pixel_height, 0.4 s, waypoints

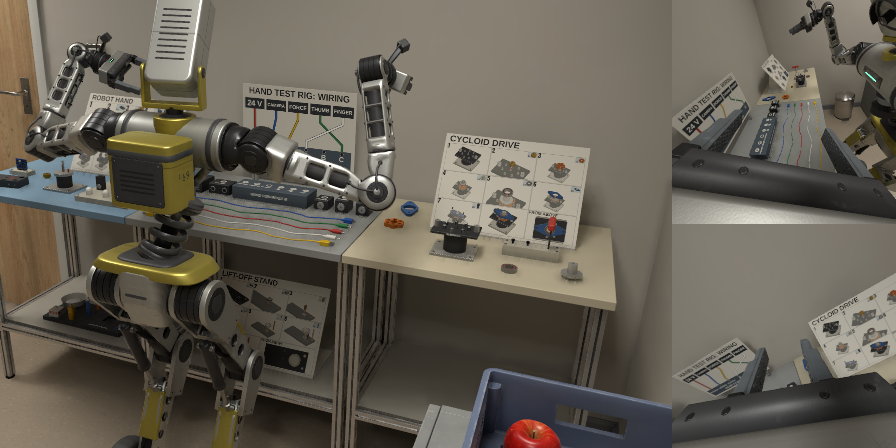R 174 252 1764, 39 26 88, 85 27 -45, 46. L -552 299 1985, 95 28 -14, -25 43 -87, 110. Base. Camera 704, 1 35 94, 100 -3 0

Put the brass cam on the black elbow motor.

R415122342479553506500 L145078404 B500500500
